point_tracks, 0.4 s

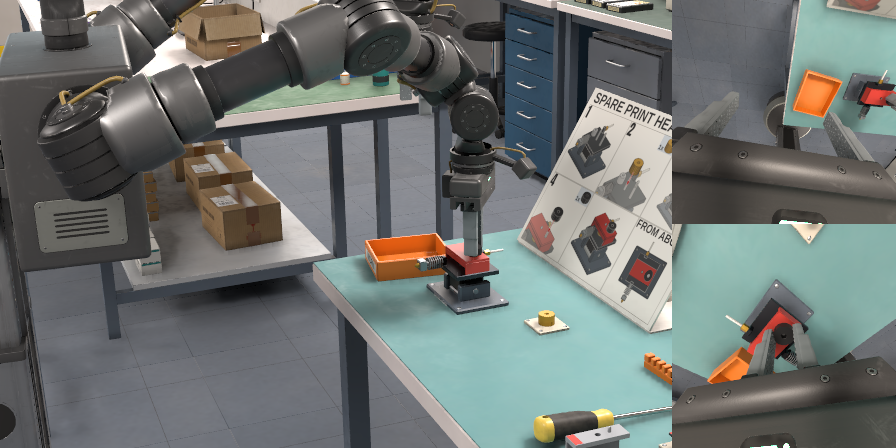R 212 31 1728, 4 94 33, -32 33 -89, 24. L 138 -215 1947, 5 94 33, 21 32 -92, 110. Camera 712, -5 -94 -33
0: (472.1, 168.5, 1.688)
1: (475.3, 238.2, 1.747)
2: (469.2, 248.0, 1.708)
10: (412.6, 30.5, 1.907)
11: (425.0, 107.7, 1.887)
12: (404.1, 91.7, 2.007)

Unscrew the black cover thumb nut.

0: (472.1, 168.1, 1.688)
1: (476.3, 236.2, 1.754)
2: (468.2, 249.3, 1.702)
10: (412.4, 30.3, 1.907)
11: (424.7, 107.5, 1.887)
12: (403.9, 91.6, 2.007)
